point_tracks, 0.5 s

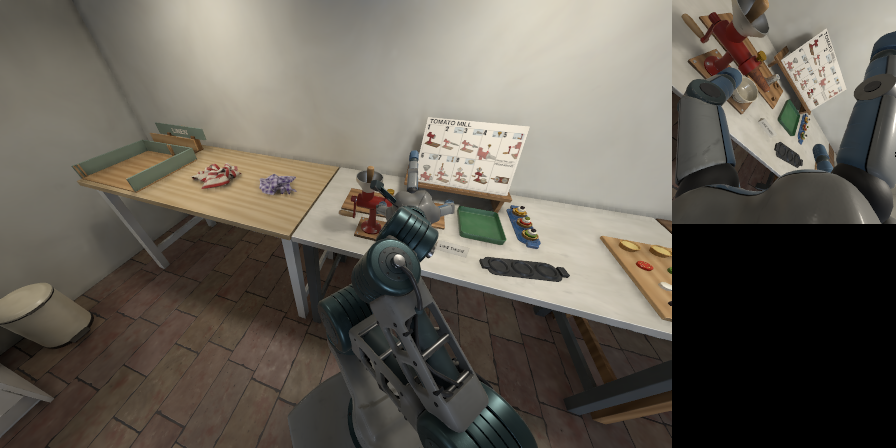R 202 -49 578, 36 -26 89, 93 1 -37, 142, tips 0 -81 159, 123 0 139, 0 80 159, -123 0 139. Base. Camera 673, 0 -75 -66
0: (410.4, 214.6, 0.471)
1: (381.7, 204.6, 0.609)
2: (448.4, 203.4, 0.548)
3: (0.000, -0.081, 0.159)
4: (0.123, 0.000, 0.139)
5: (0.000, 0.080, 0.159)
6: (-0.123, 0.000, 0.139)
base: (0.000, 0.000, 0.000)

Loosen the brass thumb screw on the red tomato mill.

0: (411.2, 207.3, 0.521)
1: (386.2, 201.4, 0.649)
2: (429.8, 199.4, 0.620)
3: (0.000, -0.057, 0.158)
4: (0.122, 0.000, 0.141)
5: (0.000, 0.049, 0.158)
6: (-0.121, 0.000, 0.141)
